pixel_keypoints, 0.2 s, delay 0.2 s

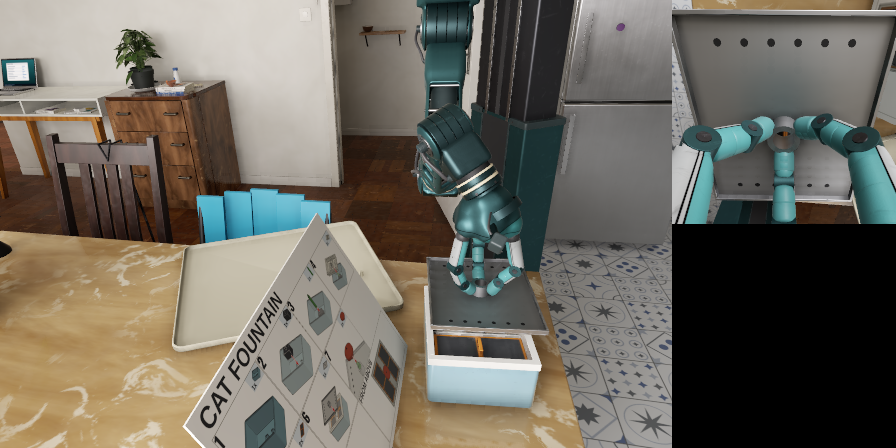R 227 91 727, 6 89 44, -79 -23 57, 20, tips 0 -19 152, 16 9 152, -16 9 151. Base. Camera 592, -6 -89 -46

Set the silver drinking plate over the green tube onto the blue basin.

R648491507649596512633590501t500522489i475484483m524486485 B500500500
